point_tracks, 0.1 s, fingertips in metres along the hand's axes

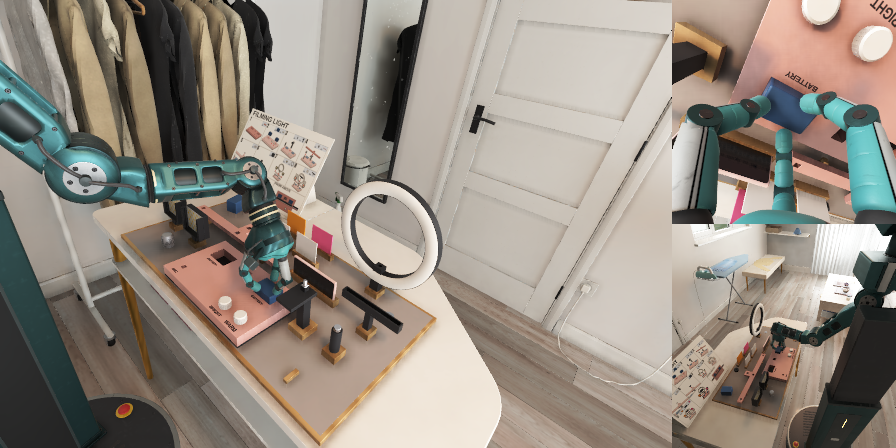R -148 131 773, -10 86 50, -74 -40 54, 35, tips 0 -24 152, 23 13 153, -23 13 153. Base. Camera 595, 11 -85 -51
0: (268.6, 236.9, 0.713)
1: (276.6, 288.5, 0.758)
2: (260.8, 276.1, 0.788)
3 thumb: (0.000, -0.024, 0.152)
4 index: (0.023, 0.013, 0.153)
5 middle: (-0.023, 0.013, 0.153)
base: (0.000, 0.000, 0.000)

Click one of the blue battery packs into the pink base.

0: (268.2, 238.7, 0.716)
1: (273.3, 288.2, 0.766)
2: (262.0, 279.2, 0.787)
3 thumb: (0.000, -0.009, 0.145)
4 index: (0.002, 0.001, 0.142)
5 middle: (-0.003, 0.001, 0.142)
